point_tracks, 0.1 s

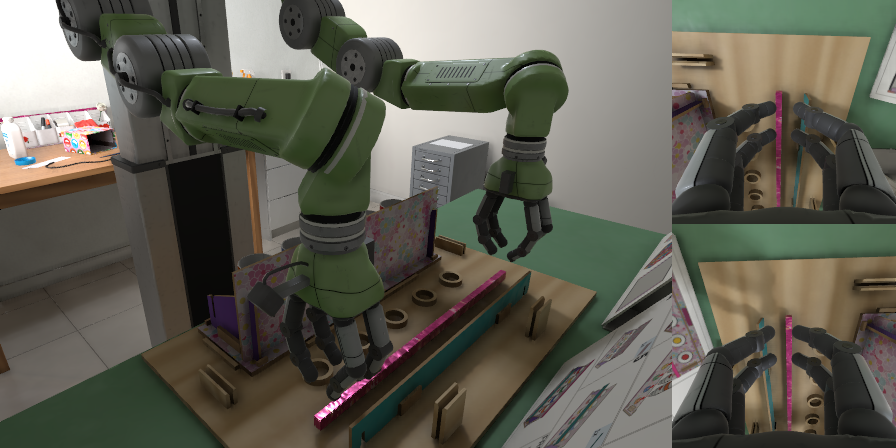R -2 151 469, 1 92 40, -72 -27 64, 18, tips 19 -17 147, 18 17 146, -18 17 147, -18 -17 146. L 280 35 732, 1 92 40, 71 27 -65, 18, tips 18 17 146, 18 -17 146, -18 -17 147, -18 17 147. Base. Camera 1257, -1 -92 -40
0: (331.8, 266.9, 0.421)
1: (346.7, 376.7, 0.457)
2: (320.8, 359.3, 0.481)
3: (0.019, -0.017, 0.147)
4: (0.018, 0.017, 0.146)
5: (-0.018, 0.017, 0.147)
6: (-0.018, -0.017, 0.146)
10: (517.6, 174.0, 0.685)
11: (517.6, 248.2, 0.720)
12: (495.4, 241.2, 0.744)
13: (0.018, 0.017, 0.146)
14: (0.018, -0.017, 0.146)
15: (-0.018, -0.017, 0.147)
16: (-0.018, 0.017, 0.147)
base: (0.000, 0.000, 0.000)

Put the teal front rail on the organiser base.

0: (333.1, 275.5, 0.414)
1: (348.3, 386.5, 0.449)
2: (321.8, 368.3, 0.474)
3: (0.019, -0.016, 0.147)
10: (524.1, 176.5, 0.685)
11: (523.7, 250.6, 0.720)
12: (501.2, 243.4, 0.745)
